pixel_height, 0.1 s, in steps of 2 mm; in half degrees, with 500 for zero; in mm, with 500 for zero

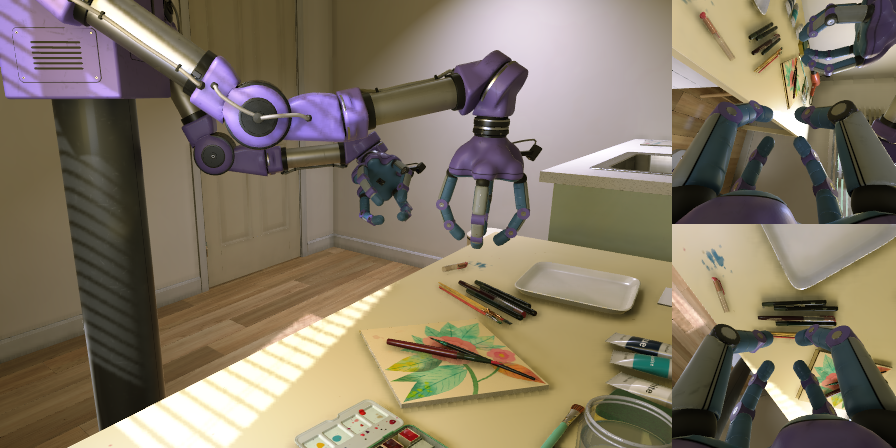R 264 247 882, -2 100 6, -35 5 -93, 49, tips 0 -35 179, 35 0 179, 0 34 179, -35 0 179. L 120 243 1083, 13 38 -92, 64 -74 -22, 50, tips 0 35 179, 34 0 179, 0 -35 179, -35 0 179. Camera 1117, 0 25 97, 100 0 0

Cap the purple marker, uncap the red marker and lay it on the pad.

R478232435500500501500t500500500i500500500r500500500 L389206437500500500501t500500500i500500500m500500500r500500500
